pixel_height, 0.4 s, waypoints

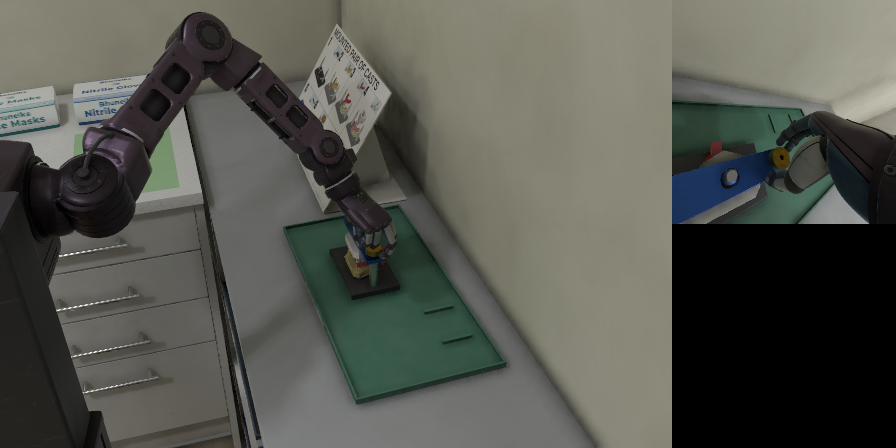R 44 797 1069, 0 100 0, 83 0 -55, 35, tips 12 15 104, 21 62 106, 5 63 105, -8 33 52, -18 33 47. Base. Camera 903, -2 57 82, 100 3 0

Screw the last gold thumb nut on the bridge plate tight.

R373247105500392500499t501500500i499500500m501499500r500500502l500500502 B500500500
